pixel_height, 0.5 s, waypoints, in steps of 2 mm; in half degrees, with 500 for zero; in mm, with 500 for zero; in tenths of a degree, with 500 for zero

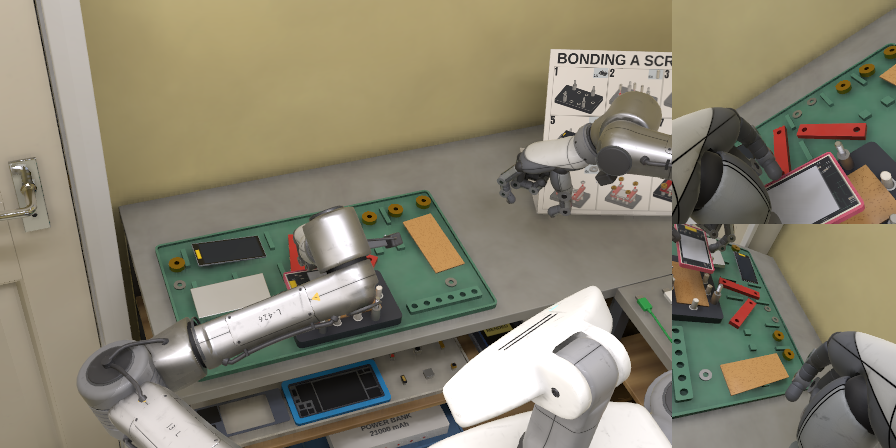R 375 1052 1150, 0 100 0, -90 0 44, 34, tips 14 16 125, 17 86 127, 7 47 80, -11 44 71. L 42 1104 1024, 9 100 3, 34 0 -94, 31, tips 14 -18 125, 17 -82 124, 7 -49 68, -11 -47 60. Base. Camera 2049, 3 69 72, 100 -5 0

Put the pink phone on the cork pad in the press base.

R530206498500500500501t500500500i500500500m500500500r500500500 L344286456500500499485t500492499i501508498m500500500r500500500 B500500500
